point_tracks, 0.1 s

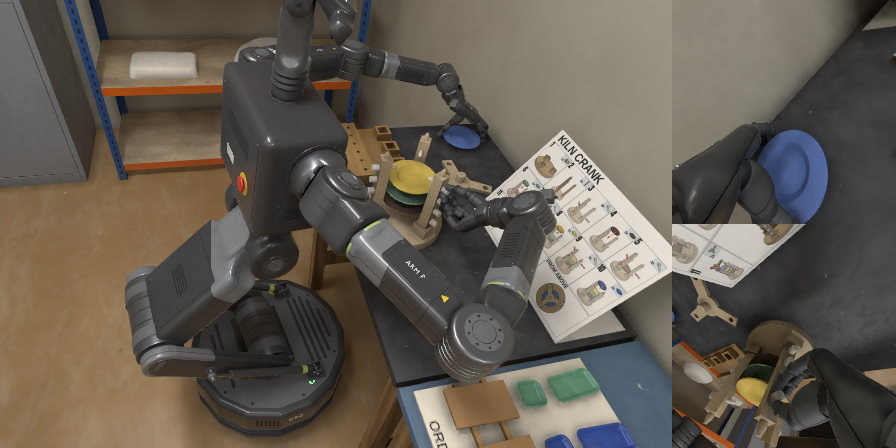R 258 -69 1043, -57 -62 54, -9 70 71, 9, tips 14 34 124, 24 58 126, 6 57 125, -10 43 58, -22 41 53. L 411 -284 1509, -11 68 73, -99 -9 -6, 96, tips 15 25 116, 21 -119 117, 4 -119 118, -12 -119 114, -28 -115 95. Base. Camera 1669, 11 -68 -73
0: (487.9, 225.3, 0.978)
1: (449.8, 187.9, 1.033)
2: (446.5, 197.3, 1.053)
3: (0.014, 0.034, 0.124)
4: (0.024, 0.058, 0.126)
5: (0.006, 0.057, 0.125)
6: (-0.010, 0.043, 0.058)
7: (-0.022, 0.041, 0.053)
10: (471.5, 105.3, 1.421)
11: (442.4, 134.9, 1.505)
12: (476.7, 138.6, 1.513)
13: (0.015, 0.025, 0.116)
14: (0.021, -0.119, 0.117)
15: (0.004, -0.119, 0.118)
16: (-0.012, -0.119, 0.114)
17: (-0.028, -0.115, 0.095)
base: (0.000, 0.000, 0.000)

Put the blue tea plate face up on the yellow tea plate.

0: (487.7, 225.3, 0.979)
1: (449.8, 187.6, 1.032)
2: (446.2, 197.6, 1.054)
3: (0.014, 0.033, 0.124)
5: (0.006, 0.059, 0.125)
6: (-0.011, 0.043, 0.058)
7: (-0.021, 0.041, 0.053)
10: (471.6, 105.4, 1.421)
11: (442.5, 135.0, 1.505)
12: (476.8, 138.7, 1.512)
13: (0.016, 0.020, 0.119)
14: (0.021, -0.116, 0.118)
15: (0.004, -0.119, 0.117)
16: (-0.012, -0.114, 0.118)
17: (-0.029, -0.112, 0.097)
